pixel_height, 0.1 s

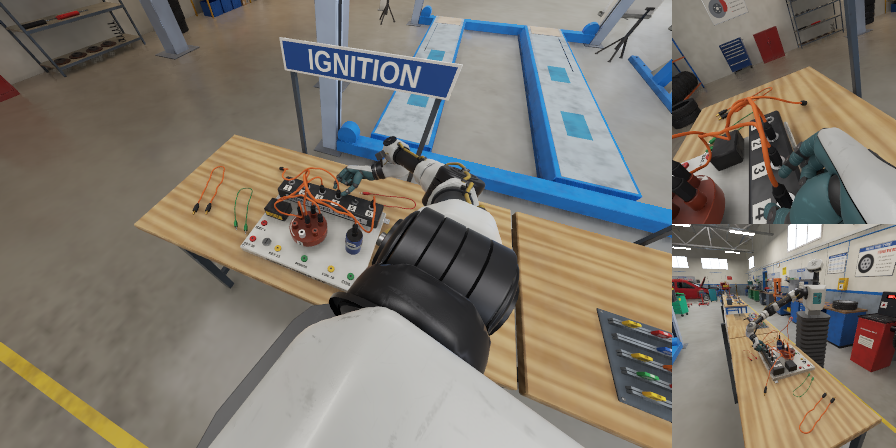R 15 615 582, -65 57 -50, -61 0 79, 18, tips 16 25 124, 16 70 125, 6 44 69, -10 41 62, -22 40 56. Base. Head -52 55. Camera 736, 0 82 57, 100 0 0

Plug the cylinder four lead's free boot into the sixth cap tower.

R341186131500500500499t500500500i500499500m500500505r500500502l500500502 B500500500
